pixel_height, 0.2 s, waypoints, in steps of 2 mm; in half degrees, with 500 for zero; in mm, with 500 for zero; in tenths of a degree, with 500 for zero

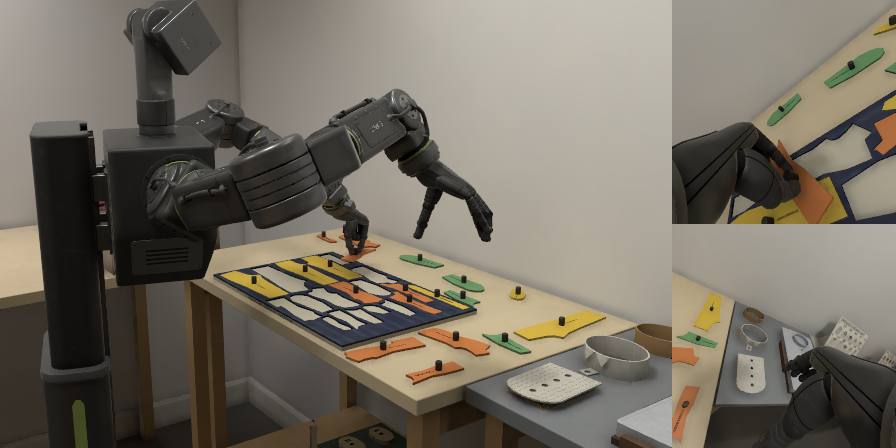R 175 310 1191, 0 100 0, 100 0 1, 81, tips 13 -10 103, 18 89 104, 3 90 105, -11 90 102, -24 88 86. L 45 510 1811, 0 100 1, -70 0 -72, 4, tips 13 -26 104, 13 -48 105, 6 -37 60, -8 -34 54, -18 -33 49. Base. Camera 1432, 0 24 97, 100 0 0

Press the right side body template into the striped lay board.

R450232561t500500500 L354254460499540499497t500498500i500502499m500500500r500500501l500500501
